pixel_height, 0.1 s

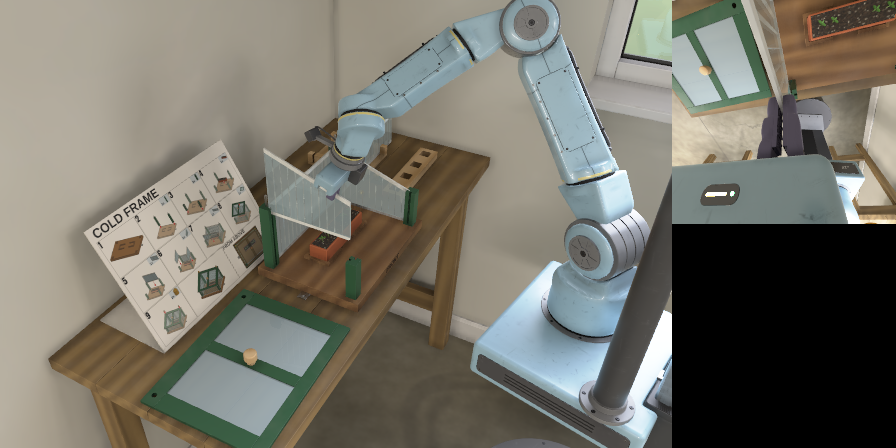R -12 731 1079, -27 95 16, 49 0 87, 3. Base. Camera 1018, -1 60 80, 100 1 0

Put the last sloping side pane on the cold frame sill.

R333202260500500500497 B500500500
